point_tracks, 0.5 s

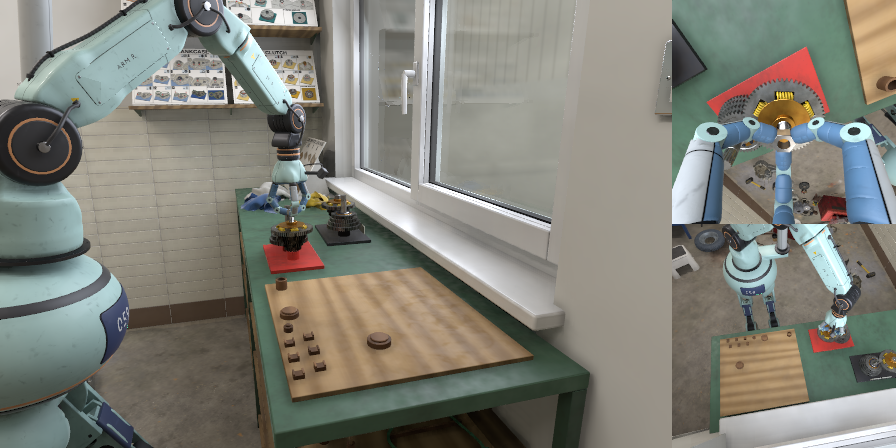R -120 -23 1150, 2 97 26, -67 20 -71, 16, tips 0 -17 131, 14 8 131, -13 7 131. Base. Camera 403, -2 -97 -26
0: (288.2, 169.6, 1.119)
1: (295.3, 213.1, 1.163)
2: (285.1, 215.7, 1.137)
3: (0.000, -0.017, 0.131)
4: (0.014, 0.008, 0.131)
5: (-0.013, 0.007, 0.131)
base: (0.000, 0.000, 0.000)

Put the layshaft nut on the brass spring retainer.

0: (288.4, 175.0, 1.123)
1: (293.4, 218.7, 1.162)
2: (287.4, 220.2, 1.146)
3: (0.000, -0.009, 0.126)
4: (0.003, 0.002, 0.123)
5: (-0.001, 0.000, 0.123)
